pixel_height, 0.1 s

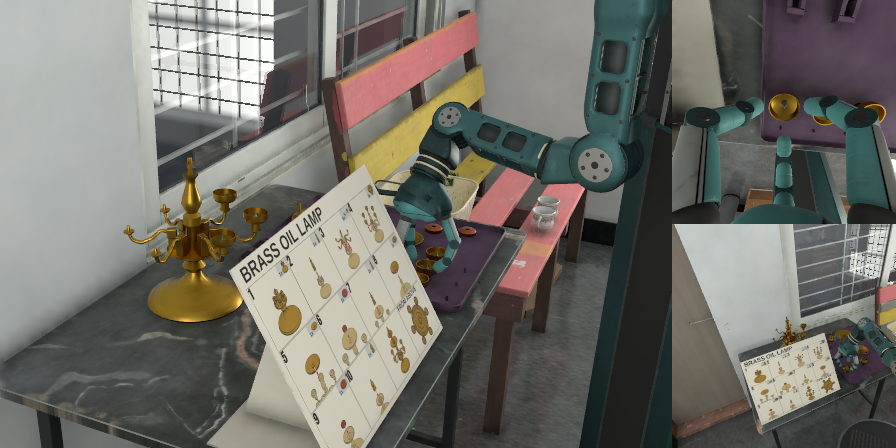R 160 650 1345, 0 100 0, 72 0 70, 52, tips 0 -34 152, 30 17 152, -30 17 152. Base. Camera 718, 1 40 92, 100 -3 0

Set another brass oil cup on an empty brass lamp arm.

R417262064500500500499t500500500i501501500m500500500 B500500500
